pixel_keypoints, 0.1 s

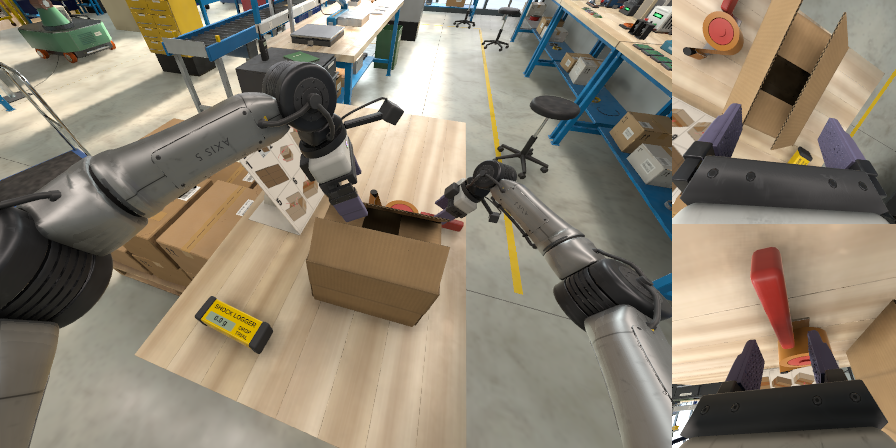R 323 -39 755, -43 46 78, -33 72 -61, 55. L 27 -58 425, 42 57 70, 3 77 -64, 94. Base. Head -12 50. Camera 625, 0 -64 -77

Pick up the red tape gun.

R633458534600475528598500530 L482362500 B500500500 E500500
